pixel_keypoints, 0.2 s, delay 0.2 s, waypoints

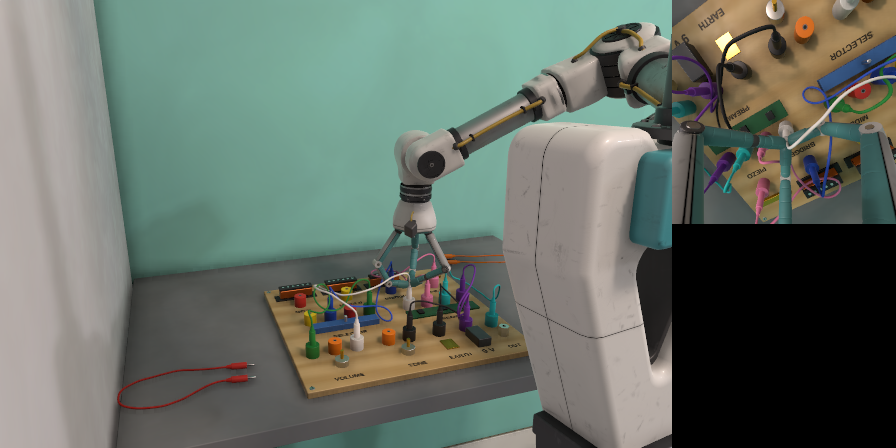R 150 145 1080, 0 95 32, -74 -21 64, 2, tips 0 -3 164, 10 7 166, -4 5 164. Base. Camera 516, -1 -95 -31

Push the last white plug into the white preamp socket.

R576526501581613497568607502t500506494i486491490m510492492 B500500500
